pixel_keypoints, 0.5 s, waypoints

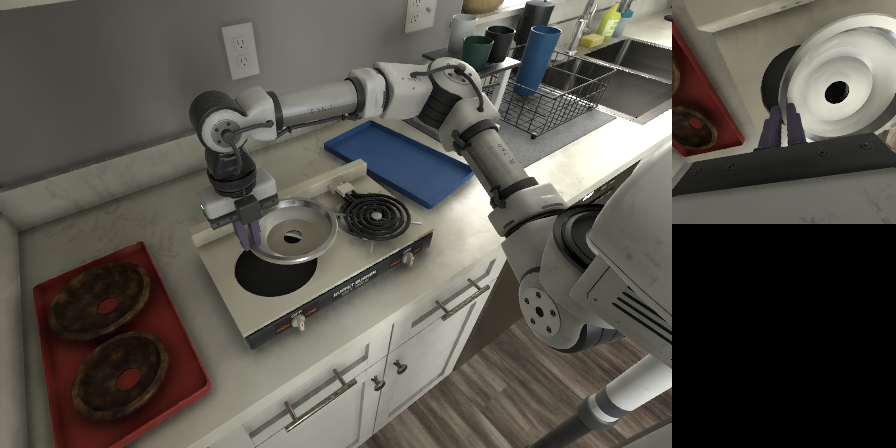R -150 28 623, 1 72 69, 83 -39 40, 9. Base. Camera 585, -1 -72 -69

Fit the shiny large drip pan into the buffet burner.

R387457487397541492408533486 B500500500
